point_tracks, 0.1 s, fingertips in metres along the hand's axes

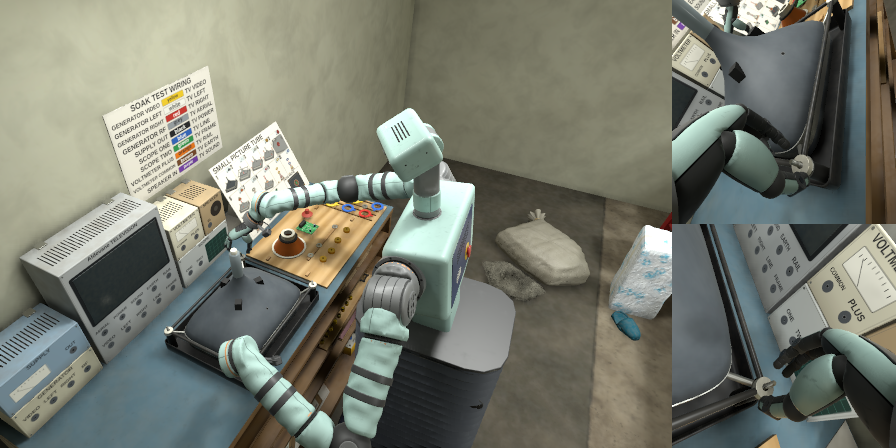R -312 90 1452, -1 77 64, -99 7 -10, 33, tips 13 17 104, 20 62 105, 5 62 105. L -223 357 1126, 0 78 63, 32 60 -74, 20, tips 13 -16 104, 13 -62 105, 5 -37 62. Base. Camera 1868, 0 -78 -63
0: (234.7, 222.1, 1.376)
1: (247.9, 249.8, 1.455)
2: (231.5, 251.1, 1.450)
3 thumb: (0.013, 0.017, 0.104)
4 index: (0.020, 0.062, 0.105)
5 middle: (0.005, 0.062, 0.105)
10: (240.8, 334.5, 1.050)
11: (248.5, 370.4, 1.111)
12: (245.7, 357.1, 1.141)
13 thumb: (0.013, -0.016, 0.104)
14 index: (0.013, -0.062, 0.105)
15 middle: (0.005, -0.037, 0.062)
base: (0.000, 0.000, 0.000)

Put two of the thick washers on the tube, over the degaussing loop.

0: (233.5, 214.8, 1.358)
1: (247.0, 243.3, 1.437)
2: (230.4, 244.5, 1.432)
3 thumb: (0.013, 0.016, 0.104)
10: (239.1, 327.1, 1.034)
11: (247.1, 364.0, 1.094)
12: (244.3, 350.6, 1.124)
